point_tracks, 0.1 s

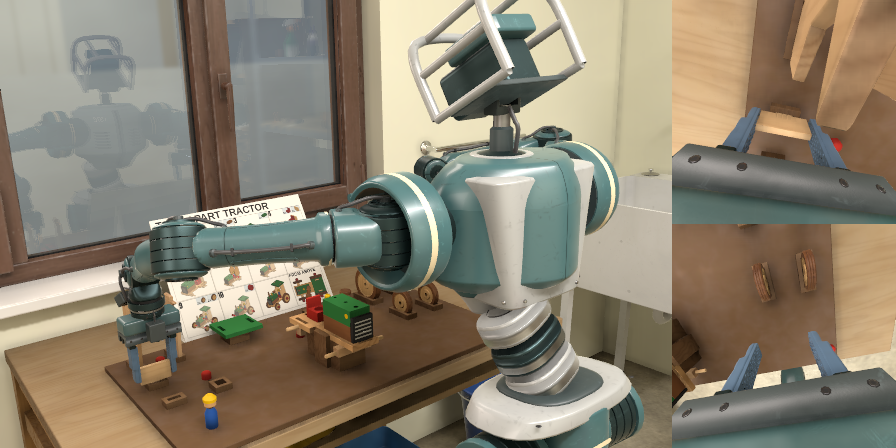R 219 82 1549, 4 97 25, 81 -18 56, 62. L -356 288 1324, 4 97 25, 81 -18 56, 61. Base. Camera 640, -4 -97 -25
0: (429.9, 207.9, 1.519)
1: (416.8, 262.4, 1.526)
2: (442.9, 255.0, 1.572)
10: (147.0, 312.4, 1.294)
11: (173.3, 363.2, 1.347)
12: (133.8, 375.7, 1.301)
base: (0.000, 0.000, 0.000)

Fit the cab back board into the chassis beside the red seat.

0: (430.1, 207.9, 1.519)
1: (416.8, 262.4, 1.526)
2: (442.9, 255.1, 1.573)
10: (146.4, 308.1, 1.291)
11: (170.2, 359.9, 1.341)
12: (136.1, 370.6, 1.302)
